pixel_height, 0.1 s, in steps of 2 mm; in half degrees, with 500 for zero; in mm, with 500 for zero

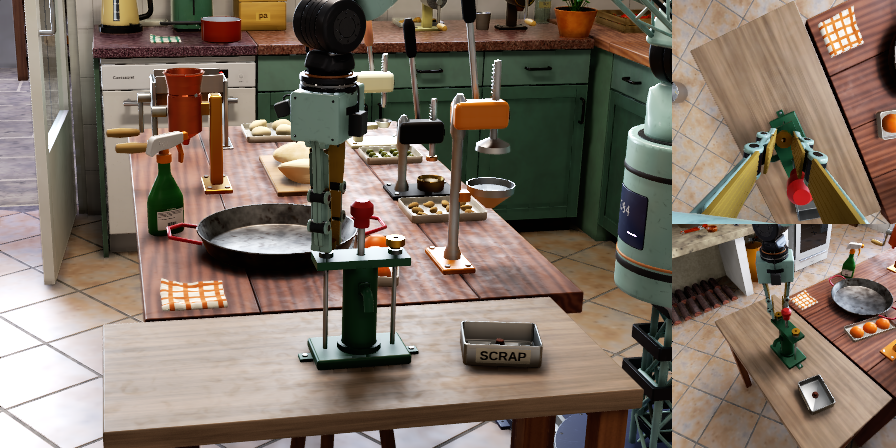R -7 581 1721, 0 100 0, 36 0 93, 30. Camera 1562, 0 31 95, 100 -1 0

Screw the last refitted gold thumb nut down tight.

R325232491500524500511
